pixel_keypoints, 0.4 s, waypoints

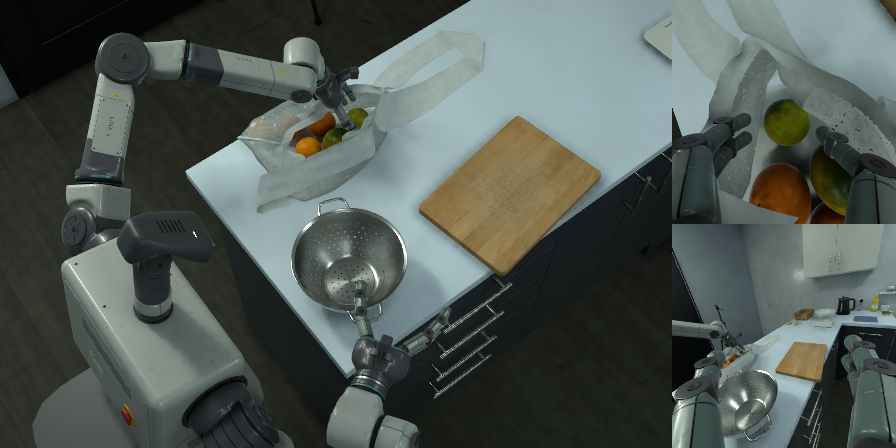R 111 133 1486, 36 -77 53, 93 32 -16, 126, tips 0 -75 146, 12 74 147, -12 74 147. L 35 -263 2095, 47 40 79, 18 83 -52, 71, tips 0 44 145, 12 -44 147, -12 -44 147. Camera 1722, -4 -51 -86

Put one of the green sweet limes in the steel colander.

R541707500524595500606638500 L495303507522363508515322506t500500501i500500500m500500500
